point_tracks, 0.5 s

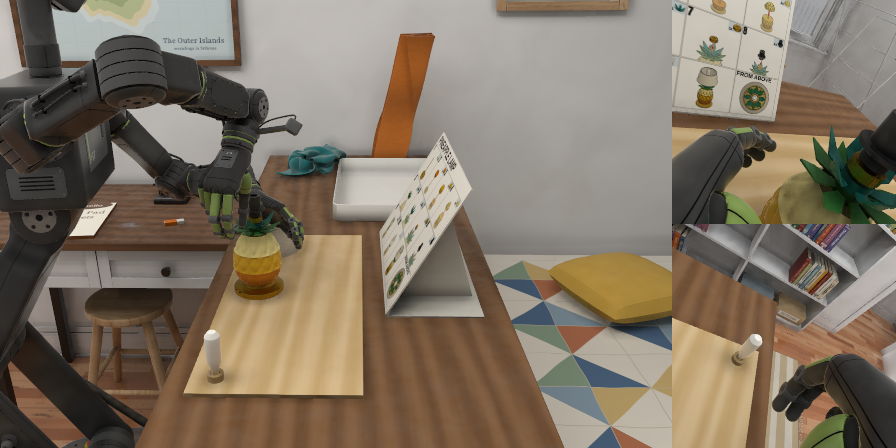R -184 3 1174, 1 92 39, -35 37 -86, 42, tips 15 18 124, 24 75 125, 7 76 125, -10 40 66, -22 39 59. L -155 31 1374, -12 77 -63, -99 -5 14, 96, tips 15 25 116, 21 -119 117, 4 -119 118, -12 -119 114, -28 -116 93. Base. Camera 650, -1 -93 -38
0: (228.5, 161.1, 1.128)
1: (241.9, 218.4, 1.201)
2: (225.0, 231.1, 1.147)
3: (0.015, 0.018, 0.124)
4: (0.024, 0.075, 0.125)
5: (0.007, 0.076, 0.125)
6: (-0.010, 0.040, 0.066)
7: (-0.022, 0.039, 0.059)
10: (272.4, 195.6, 1.449)
11: (235.4, 236.2, 1.381)
12: (288.8, 238.9, 1.366)
13: (0.015, 0.025, 0.116)
14: (0.021, -0.119, 0.117)
15: (0.004, -0.119, 0.118)
16: (-0.012, -0.119, 0.114)
17: (-0.028, -0.116, 0.093)
base: (0.000, 0.000, 0.000)

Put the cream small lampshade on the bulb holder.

0: (212.4, 209.3, 1.044)
1: (211.0, 269.1, 1.114)
2: (226.8, 282.8, 1.066)
3: (0.014, 0.018, 0.124)
5: (0.007, 0.075, 0.125)
7: (-0.021, 0.039, 0.059)
10: (273.7, 169.5, 1.505)
11: (242.1, 215.5, 1.464)
12: (292.6, 217.5, 1.450)
13: (0.015, 0.025, 0.115)
14: (0.021, -0.119, 0.116)
16: (-0.012, -0.120, 0.114)
17: (-0.028, -0.117, 0.093)
